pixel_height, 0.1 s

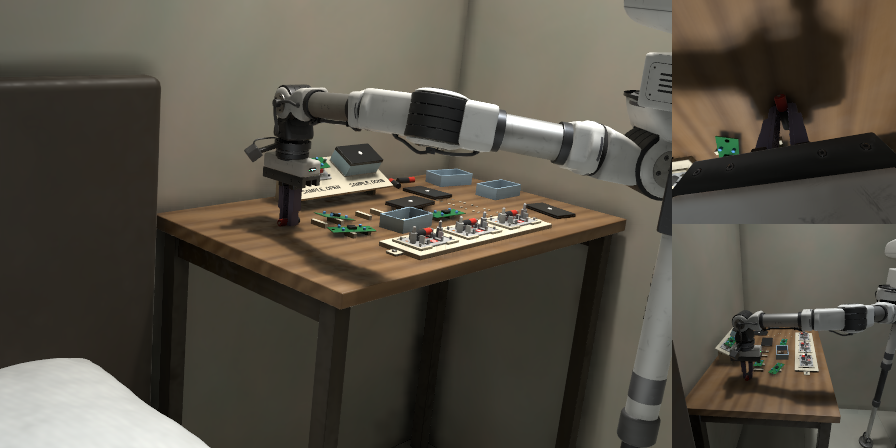R -51 466 1697, 2 100 0, -71 1 70, 13. Base. Camera 480, 2 27 96, 100 -9 0

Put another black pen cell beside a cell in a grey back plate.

R290209030500510500487
